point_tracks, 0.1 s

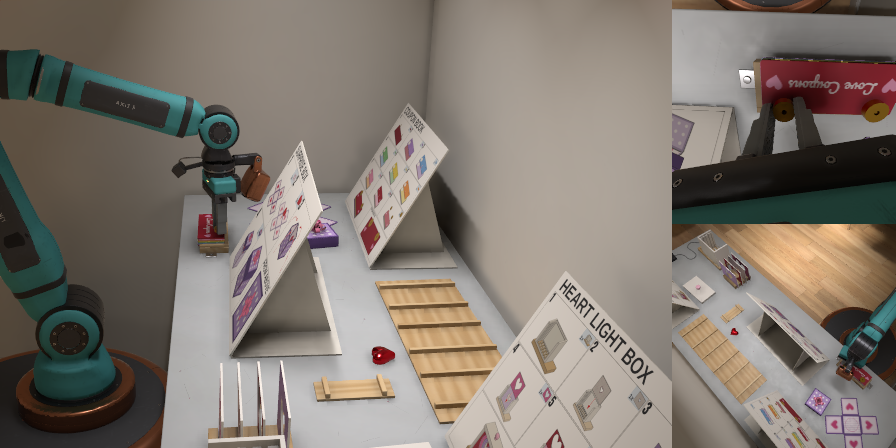R -257 4 1849, -3 93 36, -38 -34 86, 22. Base. Camera 727, 3 -93 -36
0: (217.7, 173.1, 1.806)
1: (221.2, 228.4, 1.831)
2: (216.1, 221.7, 1.867)
base: (0.000, 0.000, 0.000)

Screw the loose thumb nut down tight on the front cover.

0: (217.6, 173.5, 1.806)
1: (215.8, 227.9, 1.835)
2: (221.2, 222.9, 1.864)
